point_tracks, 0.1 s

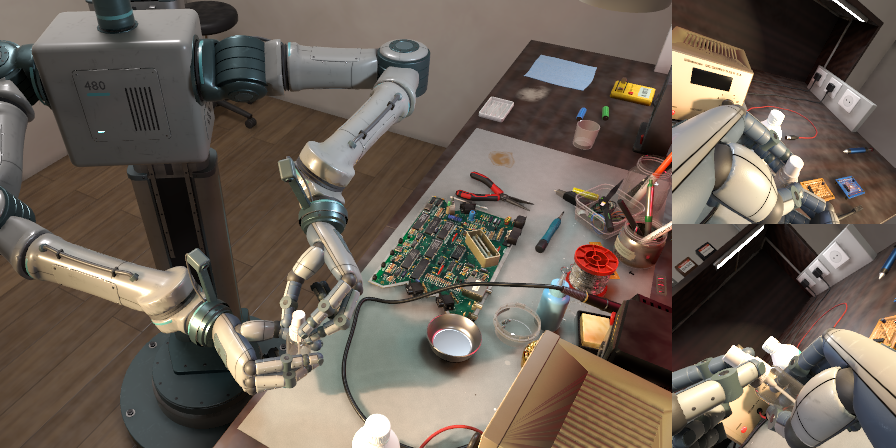R -29 164 720, 100 1 7, 4 65 -76, 8, tips 15 34 121, 23 60 122, 8 53 121, -8 29 66, -17 31 57. L -44 121 692, -54 81 -23, -80 -40 45, 16, tips 15 -32 121, 24 -61 122, 6 -65 123, -8 -29 64, -17 -31 56. Camera 694, 0 -76 -65
0: (215.2, 353.6, 0.712)
1: (311.5, 344.1, 0.730)
2: (311.8, 362.2, 0.709)
3: (0.015, 0.034, 0.121)
4: (0.023, 0.060, 0.122)
5: (0.008, 0.053, 0.121)
6: (-0.008, 0.029, 0.066)
7: (-0.017, 0.031, 0.057)
10: (351.4, 242.0, 0.720)
11: (287.7, 316.2, 0.700)
12: (310.5, 330.3, 0.684)
13: (0.015, -0.032, 0.121)
14: (0.024, -0.061, 0.122)
15: (0.006, -0.065, 0.123)
16: (-0.008, -0.029, 0.064)
17: (-0.017, -0.031, 0.056)

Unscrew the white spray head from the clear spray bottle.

0: (215.0, 353.1, 0.712)
1: (311.3, 346.4, 0.727)
2: (311.4, 359.4, 0.712)
3: (0.018, 0.057, 0.111)
4: (0.021, 0.049, 0.119)
5: (0.006, 0.044, 0.117)
6: (-0.008, 0.029, 0.064)
7: (-0.016, 0.031, 0.057)
10: (350.7, 241.7, 0.721)
11: (292.6, 319.3, 0.696)
12: (305.6, 327.2, 0.688)
13: (0.018, -0.055, 0.112)
14: (0.022, -0.050, 0.119)
15: (0.006, -0.050, 0.116)
16: (-0.008, -0.028, 0.063)
17: (-0.017, -0.031, 0.058)
